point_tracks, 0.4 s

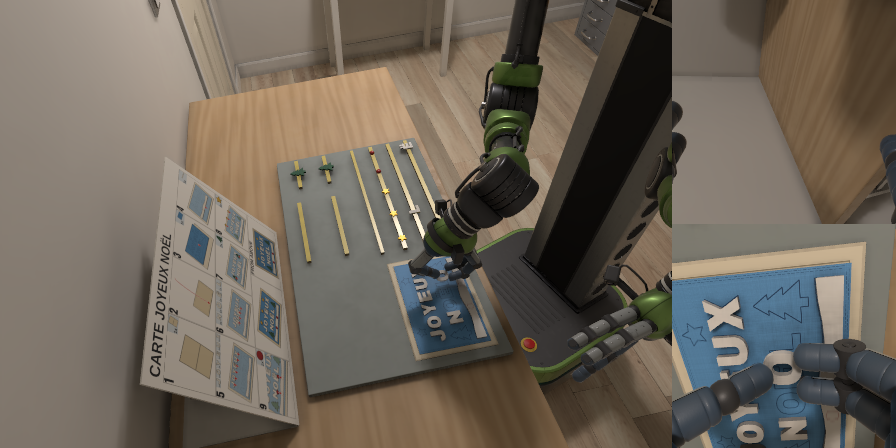R 202 97 864, 6 64 76, 99 -16 5, 12, tips 0 -15 130, 12 14 131, -12 15 131. L 343 191 631, -81 58 6, 40 47 79, 126, tips 0 75 145, 12 -74 147, -12 -74 147. Base. Camera 776, -9 -65 -76
0: (449.7, 234.8, 0.772)
1: (433.2, 275.9, 0.863)
2: (449.9, 273.0, 0.864)
3: (0.000, -0.015, 0.130)
4: (0.012, 0.014, 0.131)
5: (-0.012, 0.015, 0.131)
10: (657.1, 311.8, 0.624)
11: (581.3, 372.5, 0.688)
12: (584.7, 347.2, 0.573)
13: (0.000, 0.075, 0.145)
14: (0.012, -0.074, 0.147)
15: (-0.012, -0.074, 0.147)
base: (0.000, 0.000, 0.000)

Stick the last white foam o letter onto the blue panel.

0: (459.7, 260.9, 0.747)
1: (445.0, 300.3, 0.837)
2: (455.6, 298.4, 0.839)
3: (0.000, -0.012, 0.128)
4: (0.012, 0.012, 0.130)
5: (-0.012, 0.012, 0.130)
10: (657.2, 311.9, 0.624)
11: (581.4, 372.6, 0.688)
12: (584.8, 347.3, 0.573)
